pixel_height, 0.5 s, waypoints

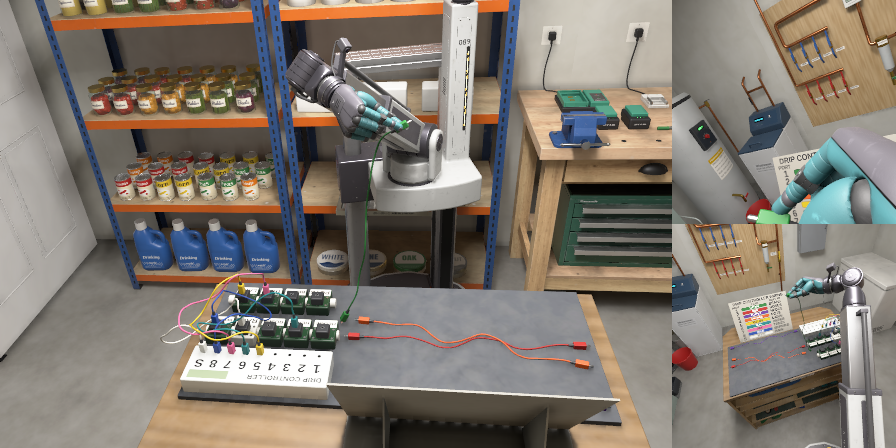R 86 421 999, 90 42 -12, -13 0 -99, 0, tips 14 39 121, 16 60 122, 7 33 70, -8 29 64, -17 31 56. Base. Camera 925, -4 54 84, 100 7 0

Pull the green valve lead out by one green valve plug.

R342117526498500485500t505523488i505475490m500500500r499500498l500500501 B500500500
